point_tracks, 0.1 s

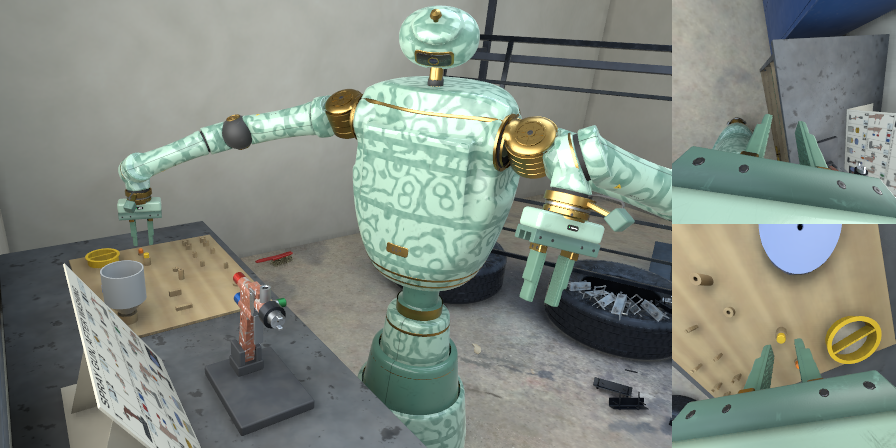R -544 47 1489, -5 93 37, -95 7 -29, 30. L 302 104 779, -25 96 11, -94 -21 -27, 34. Base. Camera 708, 4 -93 -37
0: (138.4, 199.4, 1.444)
1: (151.6, 238.8, 1.496)
2: (132.8, 240.2, 1.482)
10: (563.6, 215.3, 0.766)
11: (524.3, 290.4, 0.771)
12: (554.7, 296.9, 0.786)
base: (0.000, 0.000, 0.000)

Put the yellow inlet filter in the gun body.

0: (140.4, 205.0, 1.452)
1: (152.4, 244.1, 1.503)
2: (136.0, 245.4, 1.490)
10: (563.7, 215.5, 0.766)
11: (524.3, 290.6, 0.771)
12: (554.8, 297.1, 0.786)
